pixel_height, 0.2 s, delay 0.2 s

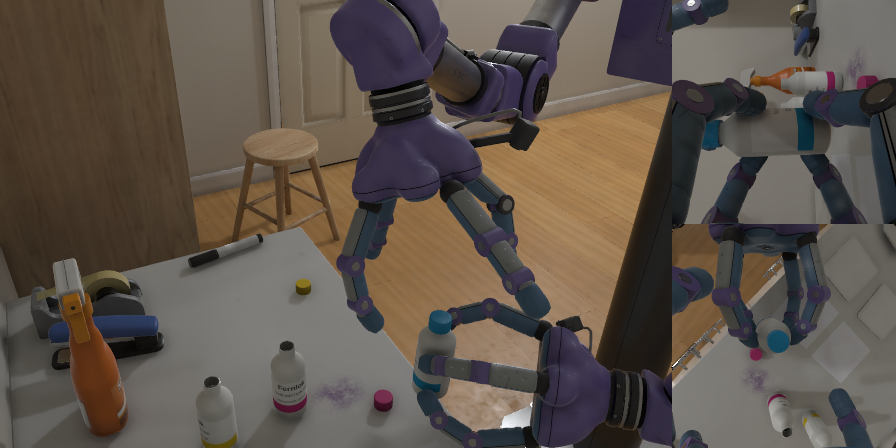R 106 410 530, 23 93 -29, -87 6 -48, 152, tips 0 -89 179, 146 0 157, 0 82 179, -144 0 159. L 111 518 525, -96 3 29, 23 71 67, 54, tips 0 37 178, 36 1 177, -2 -37 178, -38 -1 178. Camera 623, 0 53 85, 100 1 0

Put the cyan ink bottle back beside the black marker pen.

R437286212493494497470t500514500i500500500m500481500r498500498 L436364105500500500485t498480491i476483488m517529484r527517487
